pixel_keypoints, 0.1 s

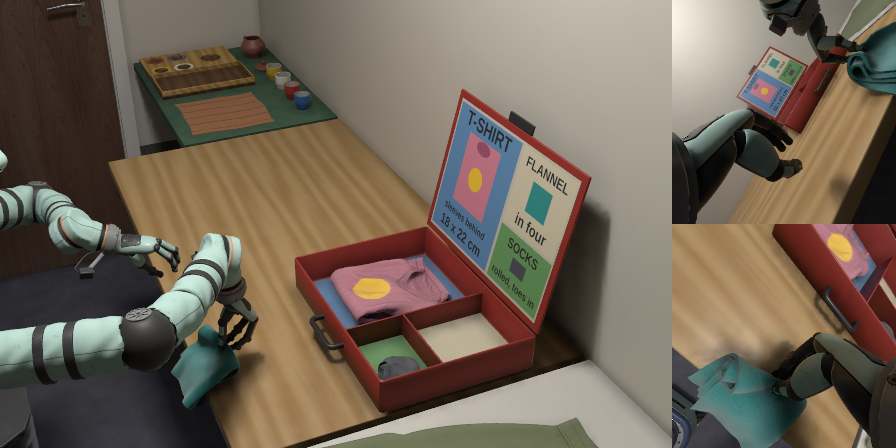R -206 224 1687, -43 86 29, 82 23 52, 2, tips 6 27 104, 18 39 104, 3 45 106. L -348 94 1825, 48 63 60, -87 42 26, 22, tips 13 -22 104, 18 -57 106, 3 -57 105. Base. Camera 1882, -2 -86 -51

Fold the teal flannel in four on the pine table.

R425601507394677506401680504t512541477i497478486m501484490 L294512500321574500340559500t500501500m500499500 B500500500
